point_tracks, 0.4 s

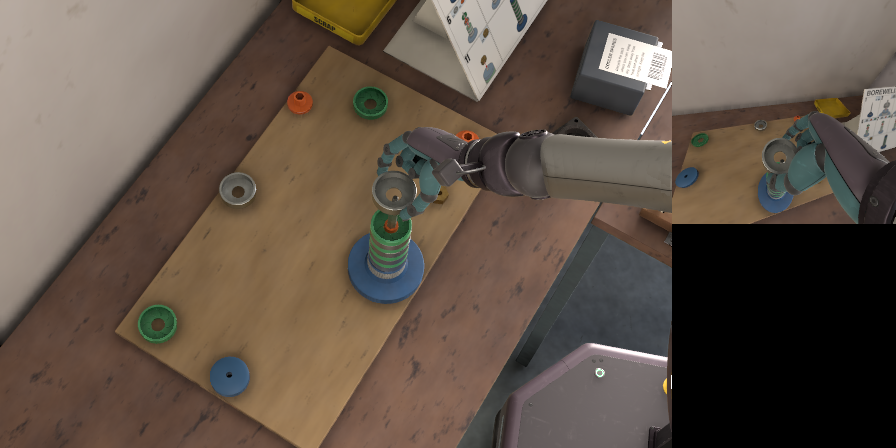R 79 -46 1351, -46 55 70, -43 -83 37, 37, tips 15 10 124, 15 79 125, 7 45 63, -10 43 56, -22 42 51. Camera 1500, 1 -42 -91
0: (442.5, 132.6, 1.268)
1: (403.8, 205.6, 1.341)
2: (384.7, 170.8, 1.362)
3: (0.015, 0.010, 0.124)
4: (0.015, 0.079, 0.125)
5: (0.007, 0.045, 0.063)
6: (-0.010, 0.043, 0.056)
7: (-0.022, 0.042, 0.051)

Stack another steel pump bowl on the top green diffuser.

0: (444.4, 130.2, 1.271)
1: (403.1, 198.2, 1.347)
2: (389.3, 172.9, 1.363)
3: (0.016, 0.023, 0.123)
4: (0.016, 0.067, 0.124)
5: (0.007, 0.044, 0.064)
7: (-0.021, 0.041, 0.051)
